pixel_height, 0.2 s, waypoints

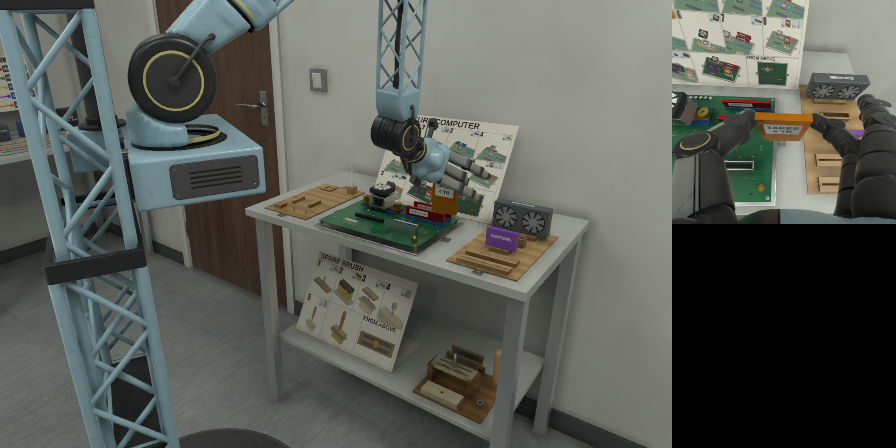R 273 396 1259, 54 58 61, 76 -2 -65, 63, tips 0 -45 175, 30 98 175, 0 41 178, -30 94 176. Base. Camera 570, -1 38 93, 100 2 0

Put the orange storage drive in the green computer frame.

R420180167500499500485t500531491i500500500m500454483r500500500 B500500500
